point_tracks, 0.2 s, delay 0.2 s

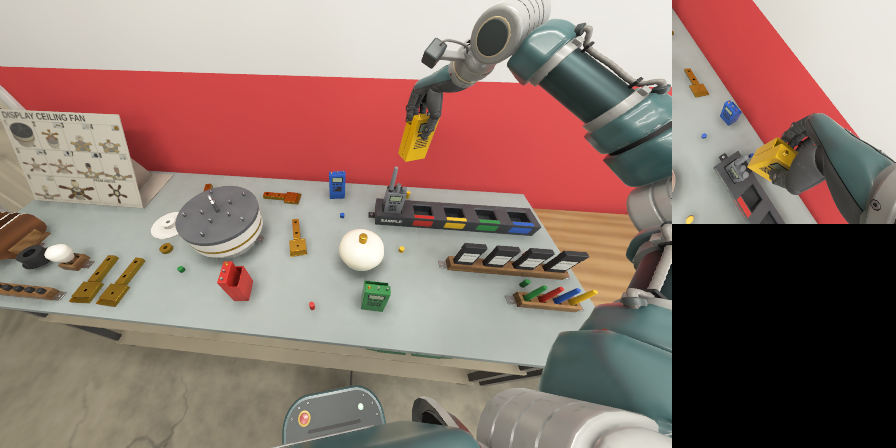R 194 -225 526, 0 64 77, -33 -73 60, 34, tips 15 21 124, 21 70 125, 4 70 125, -13 69 122, -28 66 109. Base. Head -9 50. Camera 1379, 0 -64 -77
0: (435.3, 67.1, 0.433)
1: (424.1, 132.7, 0.509)
2: (411.4, 121.8, 0.542)
3: (0.015, 0.021, 0.124)
4: (0.021, 0.070, 0.125)
5: (0.004, 0.070, 0.125)
6: (-0.013, 0.069, 0.122)
7: (-0.028, 0.066, 0.109)
base: (0.000, 0.000, 0.000)
head: (-0.161, 0.874)

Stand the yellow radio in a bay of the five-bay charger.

0: (488.7, 85.6, 0.450)
1: (466.9, 145.2, 0.529)
2: (458.5, 136.6, 0.554)
3: (0.015, 0.050, 0.116)
4: (0.020, 0.054, 0.121)
5: (0.004, 0.061, 0.122)
6: (-0.012, 0.064, 0.121)
7: (-0.028, 0.067, 0.109)
